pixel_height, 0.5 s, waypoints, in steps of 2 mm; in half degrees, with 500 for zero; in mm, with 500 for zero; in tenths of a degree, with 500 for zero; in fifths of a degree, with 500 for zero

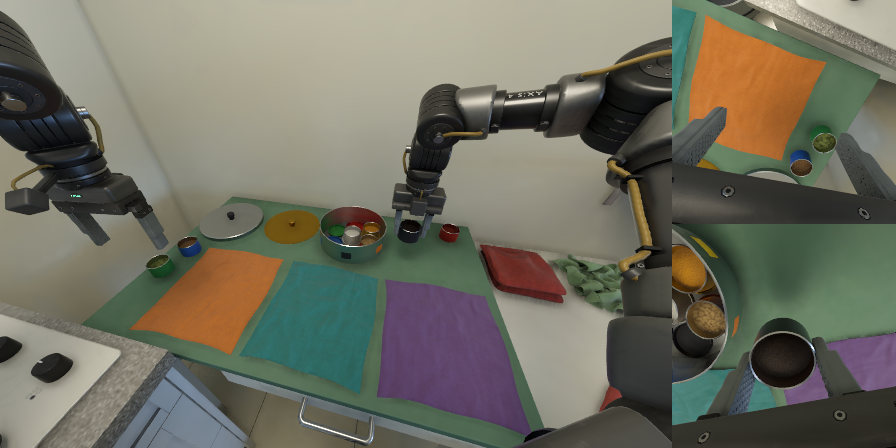R 192 367 454, 0 100 0, 97 0 -24, 56. L -381 274 312, 0 100 0, -100 0 9, 110. Base. Head -14 37. Camera 1334, 0 61 80, 100 0 0

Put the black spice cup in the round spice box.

R350226477500500500498 L129239530 B500500500
